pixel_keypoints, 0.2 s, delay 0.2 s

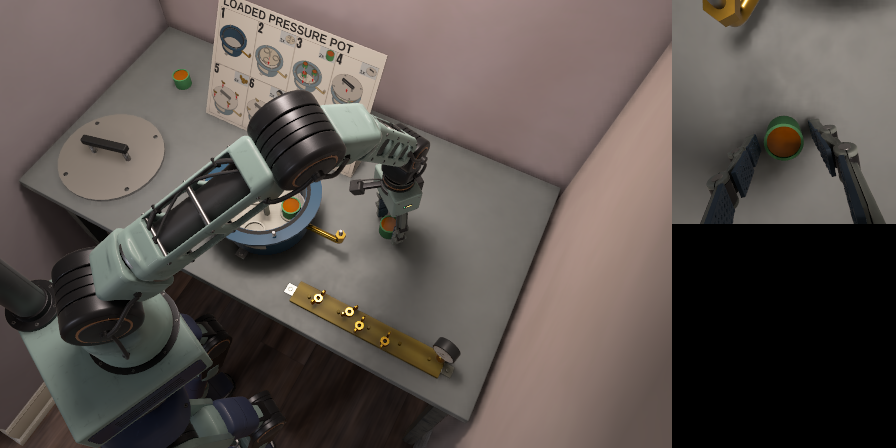R 120 -1 1179, 0 47 88, -38 -82 44, 64. Camera 1072, 0 -48 -88

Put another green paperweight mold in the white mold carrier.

R558456500559515504547481496
